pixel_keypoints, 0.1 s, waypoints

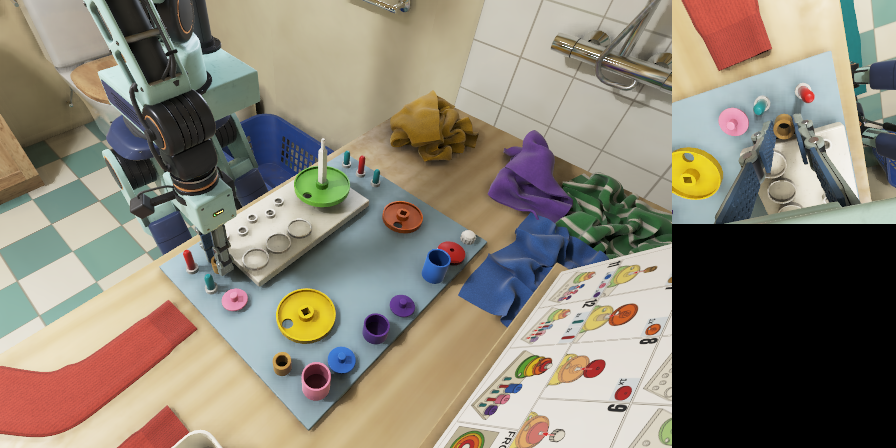R -208 59 729, -4 67 74, -69 -55 46, 26. Base. Camera 634, 4 -68 -74

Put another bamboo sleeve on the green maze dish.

R376425455392510469386499453 B500501500
